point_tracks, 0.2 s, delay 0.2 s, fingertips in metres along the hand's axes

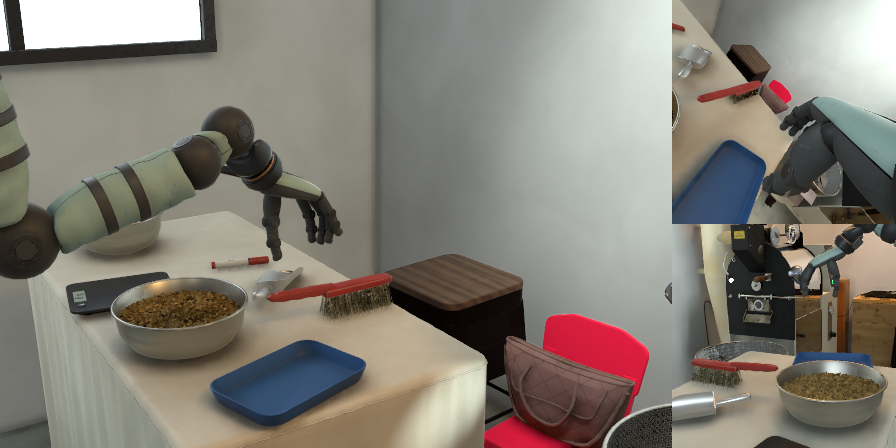R -63 32 1317, 13 95 27, 68 -29 68, 72, tips 15 3 125, 24 90 126, 5 91 125, -15 90 122, -38 92 108. Camera 667, -1 -95 -30
0: (285.1, 170.5, 1.284)
1: (275.1, 251.3, 1.286)
2: (315.6, 234.1, 1.348)
3 thumb: (0.015, 0.003, 0.125)
4 index: (0.024, 0.090, 0.126)
5 middle: (0.005, 0.091, 0.125)
6 ring: (-0.015, 0.090, 0.122)
7 little: (-0.038, 0.092, 0.108)

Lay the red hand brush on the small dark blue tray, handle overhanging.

0: (286.0, 160.4, 1.341)
1: (293.0, 237.5, 1.340)
2: (316.6, 218.4, 1.410)
3 thumb: (0.015, 0.006, 0.125)
4 index: (0.024, 0.088, 0.126)
5 middle: (0.005, 0.089, 0.125)
6 ring: (-0.015, 0.088, 0.122)
7 little: (-0.037, 0.088, 0.109)
